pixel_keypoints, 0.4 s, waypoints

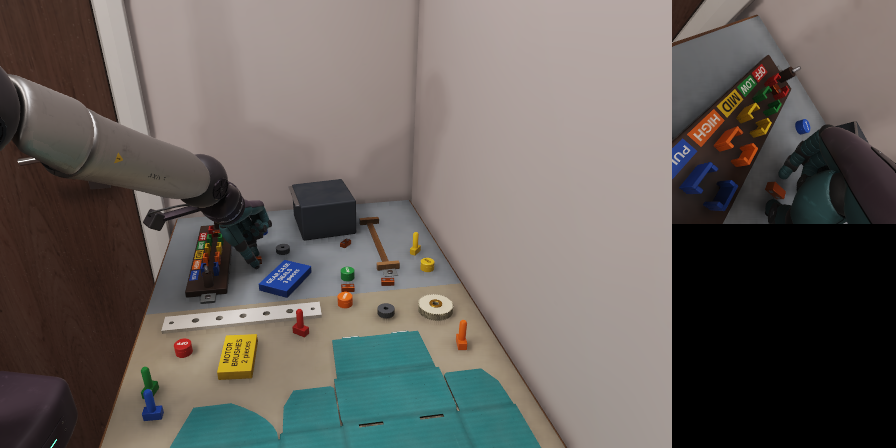R -150 58 931, 36 81 47, -13 -46 88, 13, tips 15 27 124, 15 67 125, 7 44 71, -10 40 65, -22 41 58. Base. Camera 483, -3 -89 -45

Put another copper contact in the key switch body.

R392445490417537492417526488t500501500i500499500m499500502r500500500l501499502 B500500500
